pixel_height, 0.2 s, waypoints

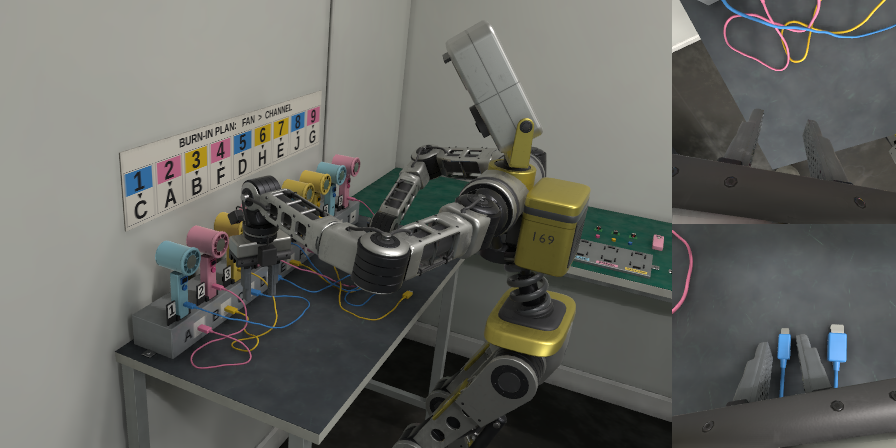R 196 792 1630, 18 78 60, 96 -1 -28, 27. L -117 626 1125, -1 100 0, 88 1 48, 42. Base. Camera 808, 2 39 92, 100 -6 0

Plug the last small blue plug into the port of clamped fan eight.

R388261015499499500492 L258290182 B500500500
